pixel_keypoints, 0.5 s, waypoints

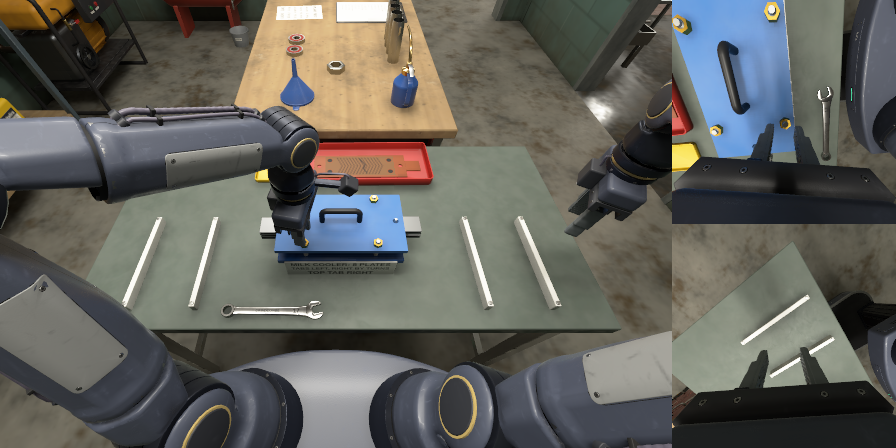R 429 -10 539, 0 57 82, -50 71 -50, 45. L -65 16 583, 1 57 82, -20 80 -56, 28. Base. Head 0 55. Camera 1453, 0 -57 -82

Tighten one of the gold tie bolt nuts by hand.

R790418500 L459395514473476518459454507 B500500500
